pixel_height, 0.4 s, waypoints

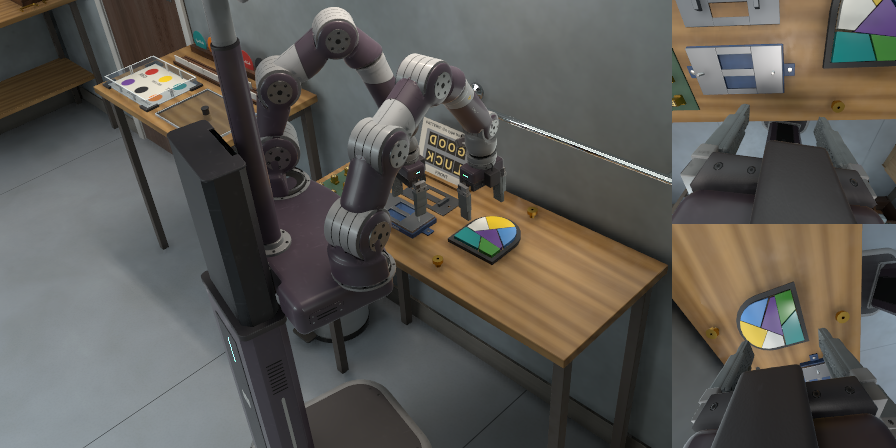R 215 1091 1460, 1 100 1, -83 1 -56, 94. L 43 1100 1520, 0 100 0, 48 0 -88, 94. Base. Camera 1226, -8 60 80, 99 13 0

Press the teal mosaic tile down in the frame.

R480202144499500501500 L408199125500500500501 B500500500
